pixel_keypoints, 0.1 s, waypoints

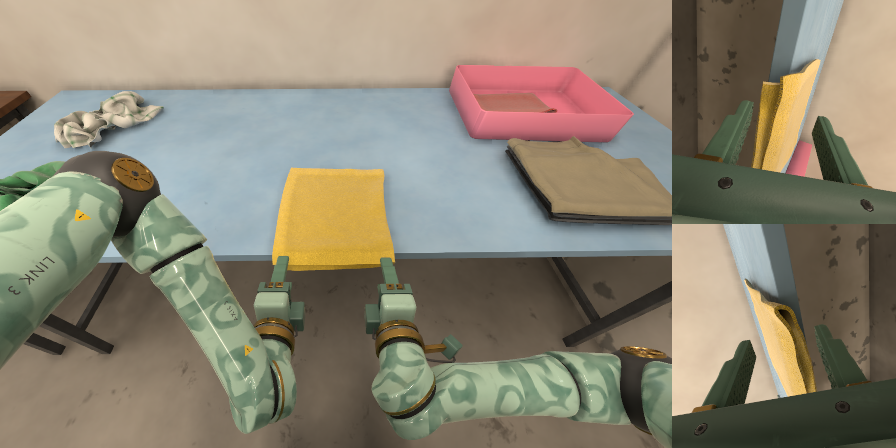R 92 100 524, 0 -53 85, 1 85 53, 56. L -97 98 530, -2 -54 84, 1 -84 -54, 56. Base. Head 0 50. Camera 486, 0 -64 -77

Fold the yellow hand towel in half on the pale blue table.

R559662517549556509546599512 L439659516446554507451597510 B500500500 E500499
